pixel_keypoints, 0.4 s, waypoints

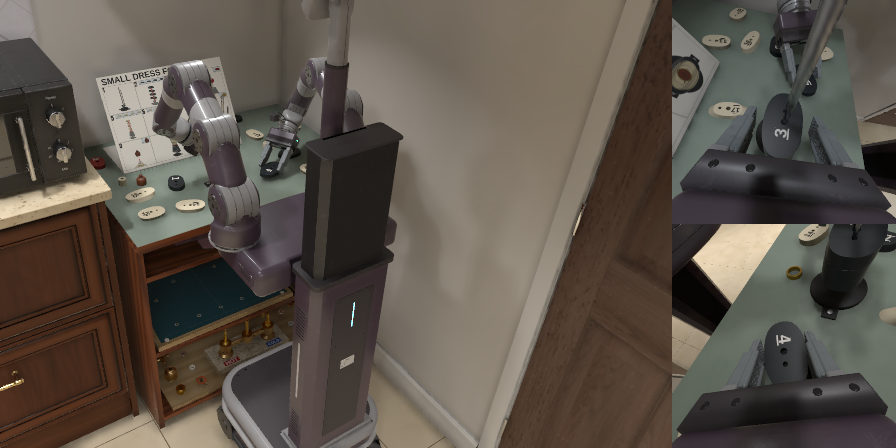R -209 -187 2057, -36 90 -23, -90 -29 32, 56. L -354 -221 1962, 57 29 77, 59 51 -63, 74. Base. Camera 1884, 7 -81 -58

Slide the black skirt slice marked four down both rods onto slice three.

R446322464437375465420366466 L340371452 B500500500
